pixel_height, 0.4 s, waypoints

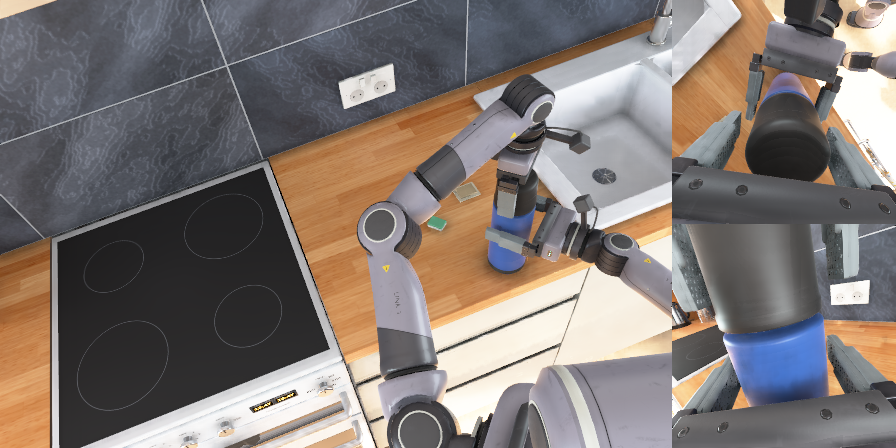R 184 868 660, -84 -1 54, 54 0 84, 94. L 199 788 653, 1 100 1, -48 1 -88, 94. Camera 1014, -13 78 61, 99 16 0

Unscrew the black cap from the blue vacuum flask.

R502214146 L514188225501592502500
